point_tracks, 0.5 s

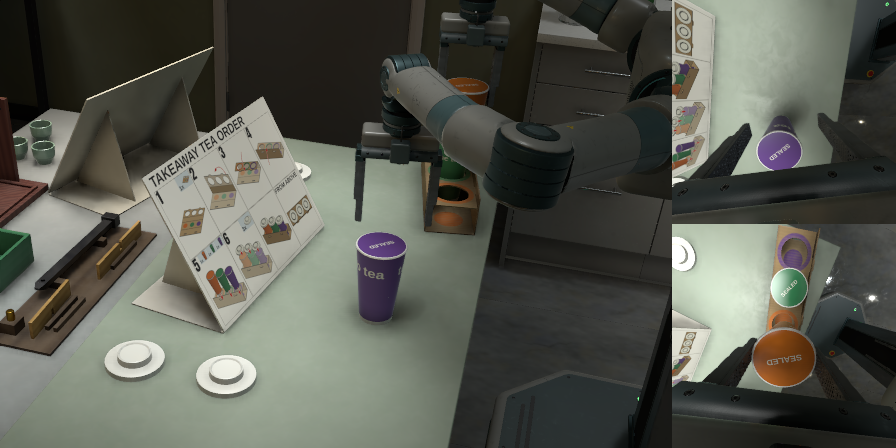R 261 -254 1727, -5 87 50, 100 7 -3, 90. L 102 -16 1514, -5 86 50, 100 7 -3, 112. Base. Camera 1712, 5 -87 -50
0: (471.8, 39.3, 1.668)
1: (437.1, 95.4, 1.729)
2: (491.4, 98.9, 1.726)
10: (398.1, 152.9, 1.454)
11: (429.6, 216.8, 1.512)
12: (355.4, 211.4, 1.517)
base: (0.000, 0.000, 0.000)

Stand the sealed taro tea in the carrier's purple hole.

0: (471.9, 38.3, 1.667)
1: (438.0, 94.4, 1.728)
2: (490.8, 98.0, 1.725)
10: (387.4, 169.3, 1.402)
11: (419.8, 235.1, 1.461)
12: (343.0, 229.0, 1.465)
